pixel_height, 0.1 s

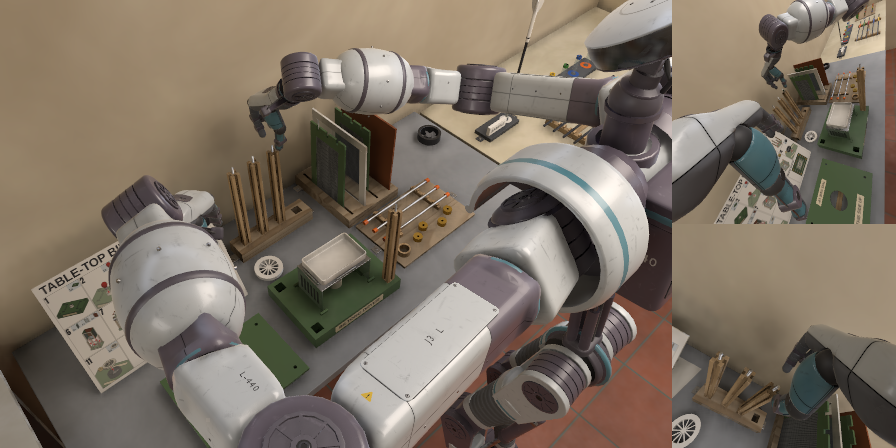R -165 929 1099, 1 100 0, -66 1 75, 27, tips 21 25 153, 22 91 155, 9 54 93. L -240 814 653, 0 100 0, -6 0 -100, 119, tips 22 14 152, 30 -130 154, 6 -130 154. Base. Camera 1241, 0 75 66, 100 0 0

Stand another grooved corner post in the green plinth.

R270145281500500500501t500500500m500500499 L203248428 B500500500
